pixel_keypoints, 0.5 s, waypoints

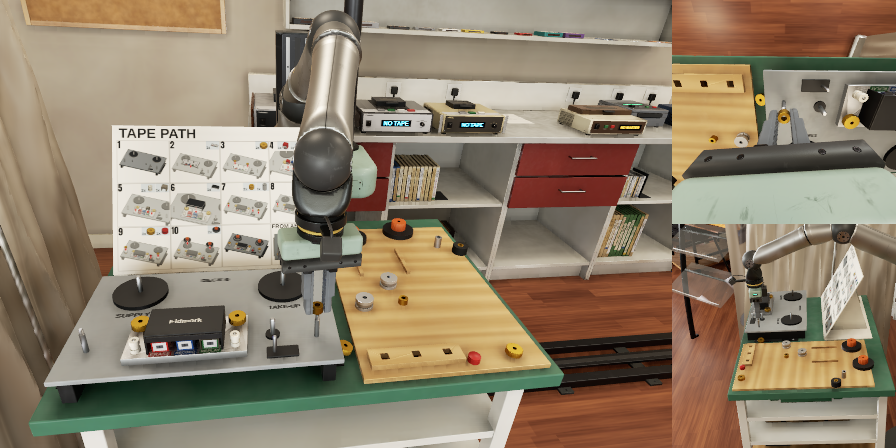R -28 118 650, -5 89 45, -97 7 -25, 17. Base. Camera 509, 5 -89 -45

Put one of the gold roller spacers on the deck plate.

R484523506490626504473629507 B500500500
